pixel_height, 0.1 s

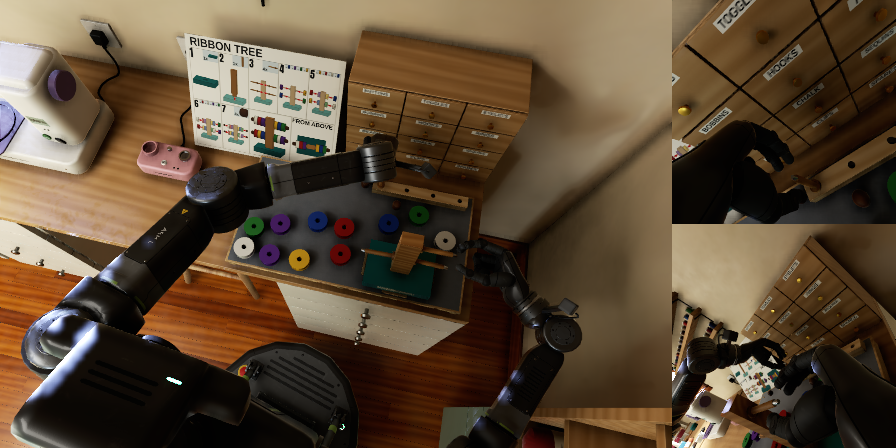R 258 845 280, -97 1 25, 25 7 97, 28, tips 15 25 125, 24 69 126, 7 69 126, -10 40 66, -21 39 59. L 114 913 528, 0 100 0, -22 0 -98, 28, tips 14 -25 124, 24 -69 125, 6 -69 125, -10 -40 66, -21 -39 59. Base. Camera 1059, 0 92 39, 100 0 0

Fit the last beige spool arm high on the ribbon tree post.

R463258214500500500499t500500500i500500500m500500500r500500500l500500500 L383169138500500500498t501498500i500502500m501502500r500500500l500500500 B500500500
